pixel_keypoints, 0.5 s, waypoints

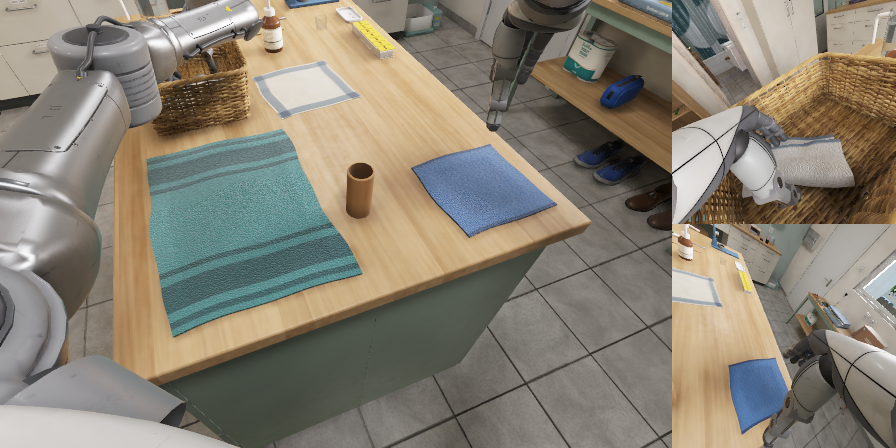R 214 -173 490, 0 64 77, 41 -70 59, 104, tips 9 -10 133, 25 112 135, 7 113 135, -11 113 131. L -332 -353 866, 3 42 91, 99 -10 2, 71, tips 11 -7 134, 24 -94 135, 7 -95 135, -11 -95 131. Camera 512, 0 -64 -77

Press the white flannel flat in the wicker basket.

R694156501650343501664274501 L334187475376259477334264477t500500500i500500500m500500500r500499500
